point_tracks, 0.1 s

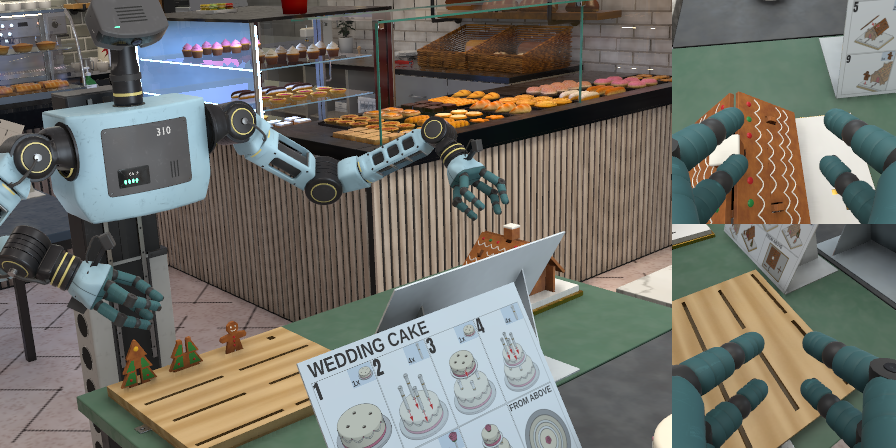R -313 144 1504, 87 44 22, 10 27 -96, 24, tips 19 -20 131, 19 20 131, -19 20 131, -19 -20 131. L 335 -38 1976, 44 78 -45, -85 19 -49, 51, tips 18 34 131, 19 -34 131, -19 -34 131, -19 34 131. Base. Camera 736, -5 -96 -28
0: (81.3, 278.1, 1.478)
1: (149.4, 304.1, 1.525)
2: (146.9, 313.7, 1.483)
3: (0.019, -0.020, 0.131)
4: (0.019, 0.020, 0.131)
5: (-0.019, 0.020, 0.131)
6: (-0.019, -0.020, 0.131)
10: (459.9, 165.1, 2.031)
11: (474.7, 208.9, 1.959)
12: (499.6, 202.9, 1.994)
13: (0.018, 0.034, 0.131)
14: (0.019, -0.034, 0.131)
15: (-0.019, -0.034, 0.131)
16: (-0.019, 0.034, 0.131)
base: (0.000, 0.000, 0.000)

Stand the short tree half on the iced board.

0: (81.3, 278.2, 1.478)
1: (149.5, 304.0, 1.525)
2: (146.9, 313.7, 1.483)
3: (0.019, -0.019, 0.131)
6: (-0.019, -0.020, 0.130)
10: (440.1, 168.2, 1.997)
11: (449.9, 213.7, 1.929)
12: (471.3, 210.1, 1.947)
13: (0.018, 0.022, 0.131)
14: (0.019, -0.022, 0.131)
15: (-0.019, -0.022, 0.131)
16: (-0.019, 0.022, 0.131)
